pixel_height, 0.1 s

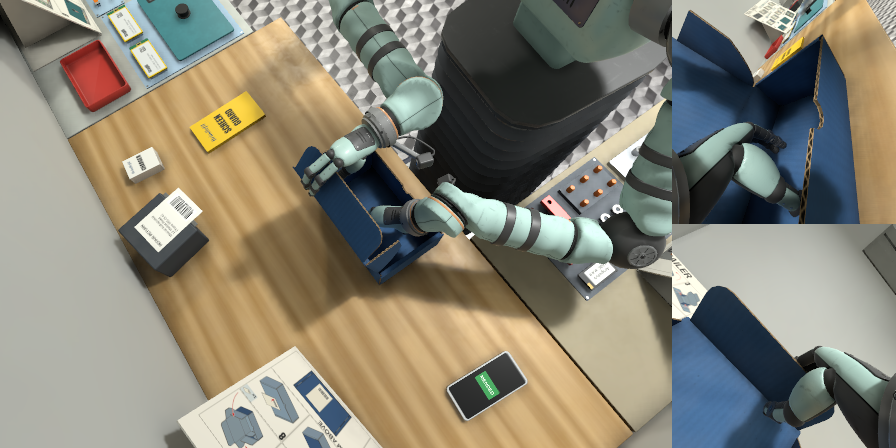R -56 613 269, -61 67 -42, -55 -74 -38, 26, tips 13 20 105, 18 59 105, 4 59 105. L 55 828 272, -1 100 0, 98 1 -18, 74, tips 12 4 105, 17 -81 106, 3 -84 104. Base. Camera 841, -5 95 32, 100 5 0

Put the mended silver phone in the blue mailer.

R324180241500500499504t500498500i500502500m500502500 L383229000500500498485t501488502i500506501m500505501 B500500500
